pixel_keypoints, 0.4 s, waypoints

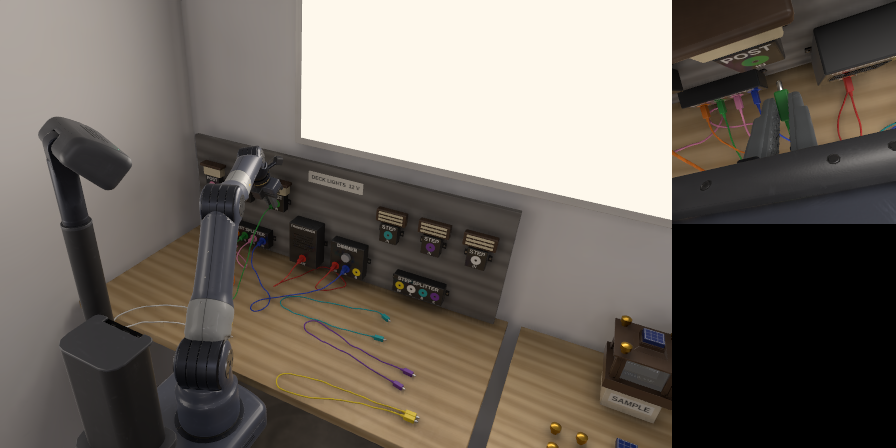R -215 -70 1691, 18 57 80, 89 26 -38, 12. Base. Camera 1037, 4 -87 -49

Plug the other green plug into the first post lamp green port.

R424436521432469519436470521 B500500500
